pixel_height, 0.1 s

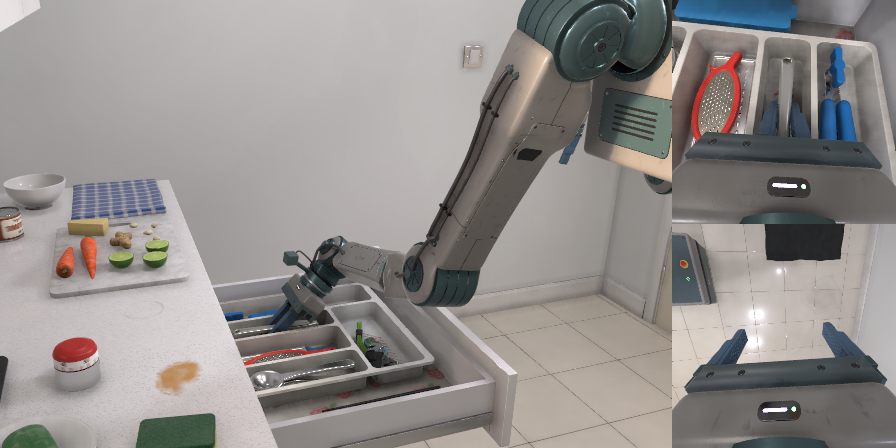R 533 386 1615, -25 96 9, -37 -18 91, 110. L -128 677 1208, -67 71 -23, -33 0 94, 18. Camera 702, 0 34 94, 100 -1 0

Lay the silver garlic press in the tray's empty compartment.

R548148316500500500500 L271331024500500500515
